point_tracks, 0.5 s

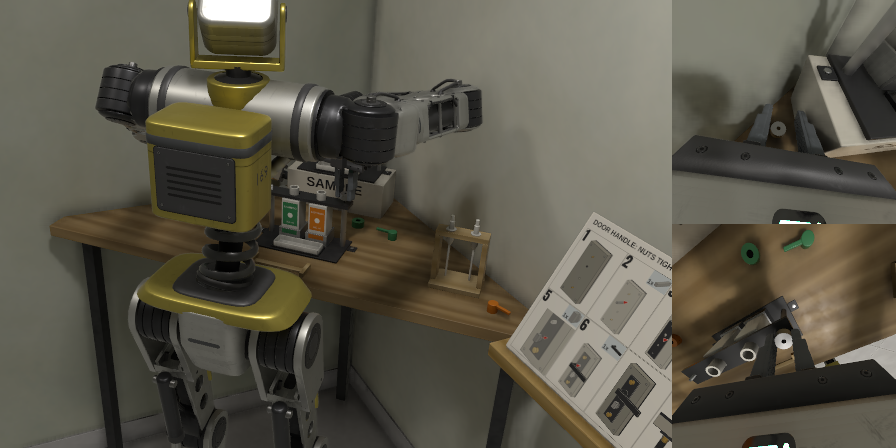R 22 -71 1698, -4 89 45, 82 30 -50, 22. L -145 -136 2014, 46 16 87, 82 29 -48, 32. Base. Camera 848, 5 -89 -45
0: (347.0, 143.8, 1.644)
1: (336.9, 189.9, 1.709)
2: (351.8, 194.9, 1.688)
10: (258.4, 163.7, 1.909)
11: (290.0, 176.1, 2.001)
12: (274.9, 171.2, 2.026)
base: (0.000, 0.000, 0.000)

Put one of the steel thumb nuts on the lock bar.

0: (346.9, 147.1, 1.647)
1: (338.6, 193.6, 1.710)
2: (349.9, 197.4, 1.694)
10: (258.4, 163.7, 1.909)
11: (290.0, 176.0, 2.001)
12: (275.0, 171.1, 2.026)
